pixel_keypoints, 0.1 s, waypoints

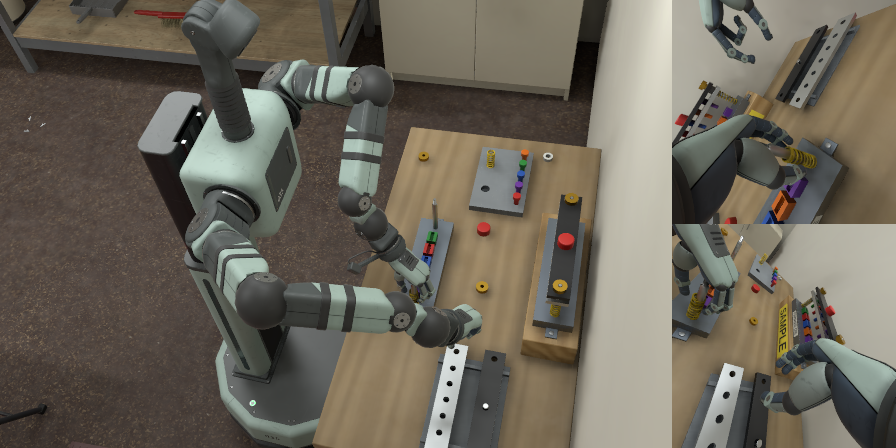R 242 218 1454, 12 61 79, 71 -60 36, 36, tips 13 15 105, 20 63 105, 5 64 106, -9 34 55. L 168 150 1618, 12 61 78, -85 -35 40, 30, tips 13 -18 105, 20 -61 105, 6 -61 106, -8 -35 51. Base. Camera 1461, -13 -61 -78

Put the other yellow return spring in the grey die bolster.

R622617500613677501630652499t500500500i500500500m500500500r500500500 L572553499564593500587607498t500503500i500498500m500499500r500501504 B500500500
